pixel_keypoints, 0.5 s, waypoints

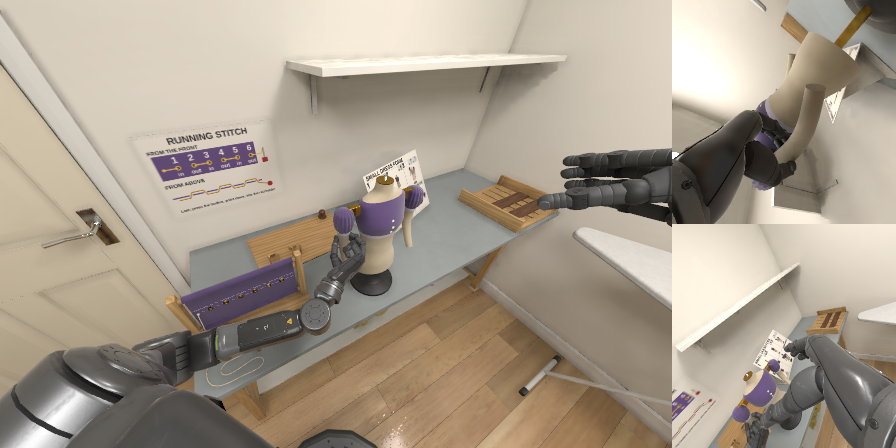R 267 -49 260, -60 -11 79, 74 -45 50, 96, tips 15 -12 123, 21 106 124, 4 106 125, -13 107 122, -28 104 102. L 22 42 633, -18 -83 53, -98 13 -14, 24, tips 15 -27 124, 23 -66 126, 7 -67 125, -10 -43 56, -22 -42 51. Base. Camera 690, 0 -77 -63

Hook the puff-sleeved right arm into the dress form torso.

R902426505713464504736411503 L516582500498523499516519501t500503500i500496500m500497500r500500500l500500500 B500500500
